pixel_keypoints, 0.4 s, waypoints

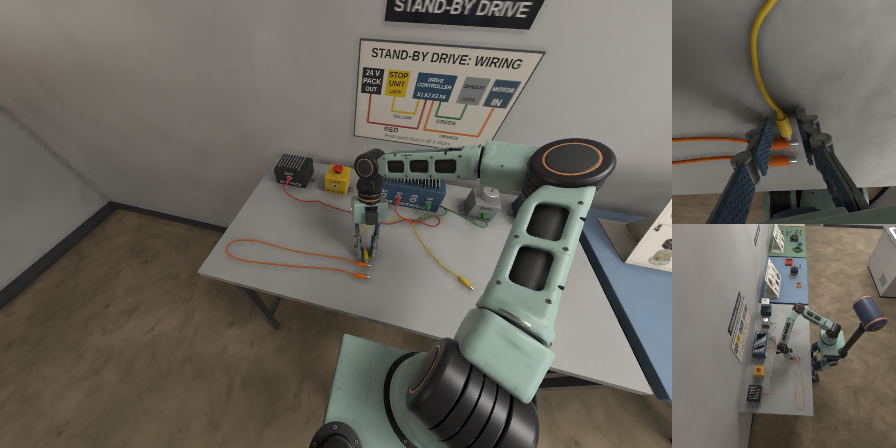R 96 84 718, 3 84 54, 100 -7 6, 31. Base. Camera 643, 0 -61 -79

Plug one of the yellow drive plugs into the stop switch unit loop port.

R531490501526539502532538500 B500500500
